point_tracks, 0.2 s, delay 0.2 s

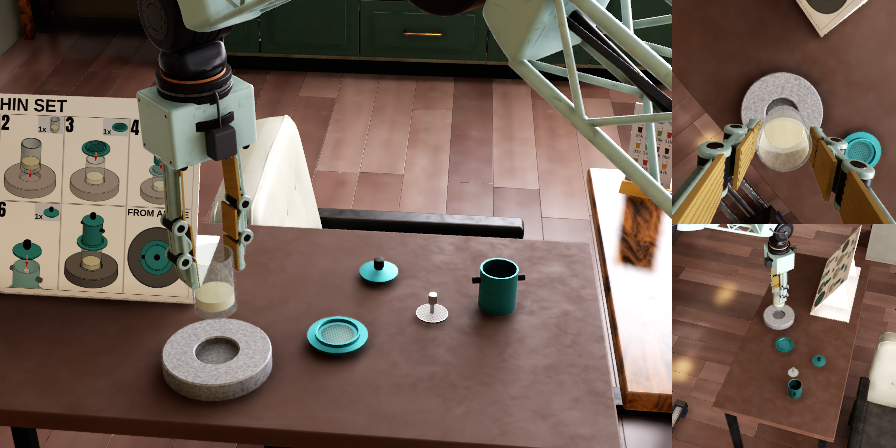R -162 45 1410, 2 86 51, 79 -33 52, 57. Camera 938, -1 -86 -52
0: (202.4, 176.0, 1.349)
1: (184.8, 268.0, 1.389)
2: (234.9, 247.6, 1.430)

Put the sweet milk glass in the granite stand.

0: (203.2, 213.4, 1.374)
1: (186.4, 301.6, 1.416)
2: (232.9, 281.3, 1.455)
